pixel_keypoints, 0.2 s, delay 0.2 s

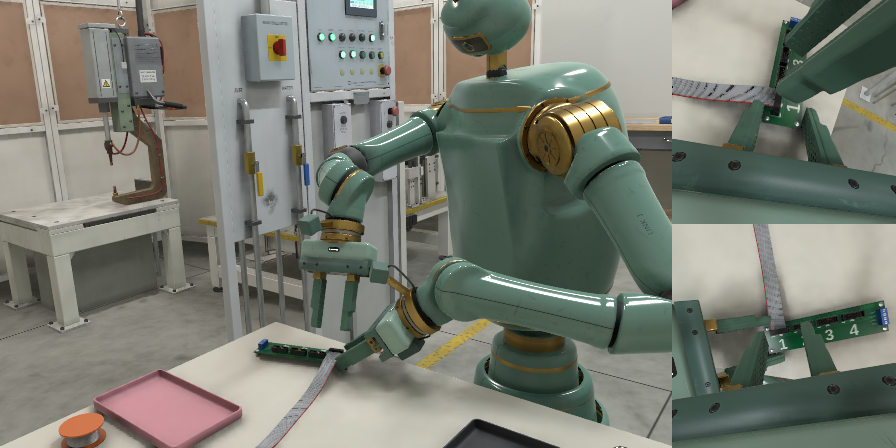R -7 148 893, -12 98 -18, -93 -4 37, 37. L 18 199 896, -73 53 44, 37 -23 90, 42. Camera 415, -4 -97 -23

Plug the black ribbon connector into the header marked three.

R505539500514657499479652499 L571644501517689495505710509
